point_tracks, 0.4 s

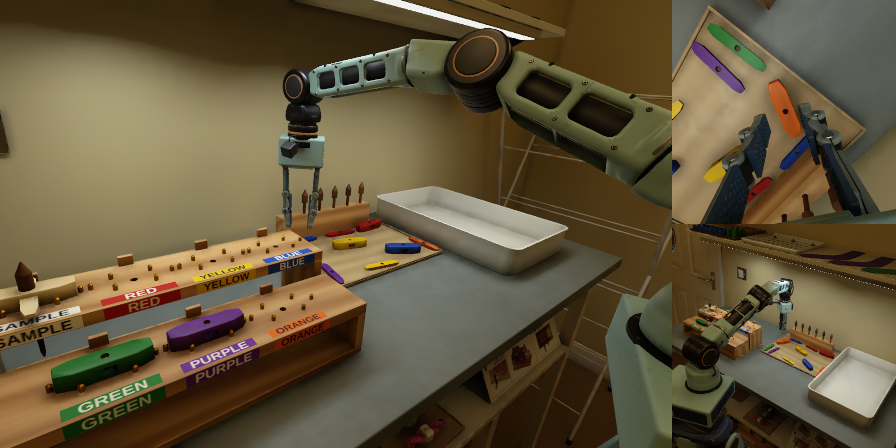R -83 -16 850, -7 94 35, -100 -6 -4, 36. Base. Camera 409, 7 -93 -36
0: (300.6, 164.4, 0.808)
1: (310.9, 217.0, 0.851)
2: (286.3, 215.5, 0.848)
base: (0.000, 0.000, 0.000)

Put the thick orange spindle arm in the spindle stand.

0: (301.1, 184.0, 0.837)
1: (310.7, 233.2, 0.884)
2: (286.9, 232.8, 0.876)
